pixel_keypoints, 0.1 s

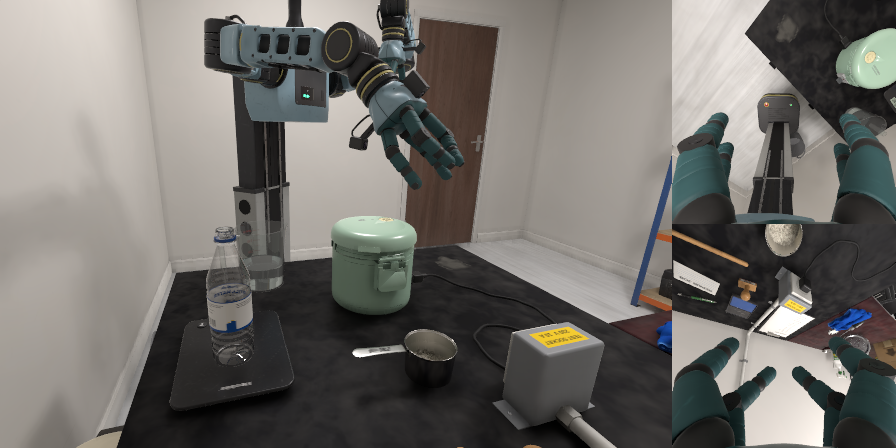R 141 -78 462, 54 81 -21, 60 -21 77, 93, tips 19 -55 131, 19 55 131, -19 17 131, -19 -17 131. L 152 -369 965, -2 96 27, -47 24 -85, 112, tips 19 66 131, 19 -66 131, -19 -66 131, -19 66 131. Camera 1124, 2 -96 -27

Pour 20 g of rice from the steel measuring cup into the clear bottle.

R551345514584449521613435510i500500500m500500501r500500501 L554251508543317508558321507
